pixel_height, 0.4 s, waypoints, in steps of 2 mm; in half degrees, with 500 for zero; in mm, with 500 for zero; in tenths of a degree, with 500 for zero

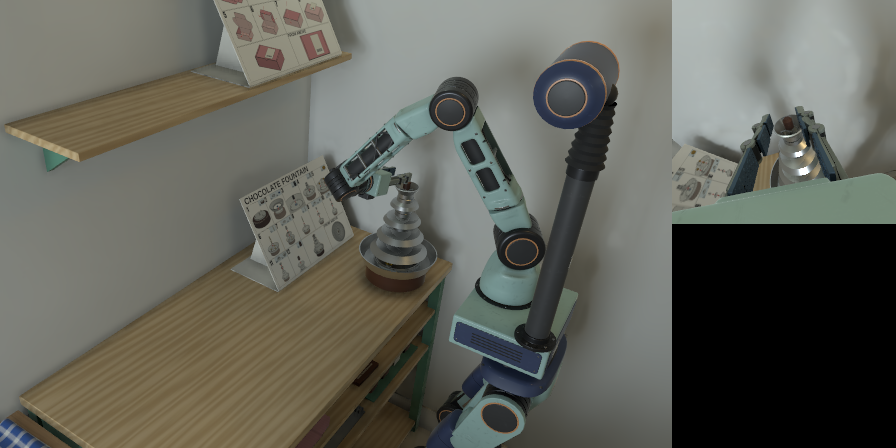R 220 739 1582, 59 24 77, 79 0 -61, 42. Base. Camera 1897, 3 50 87, 100 -6 0

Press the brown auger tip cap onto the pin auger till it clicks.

R389175584500500500500 B500500500
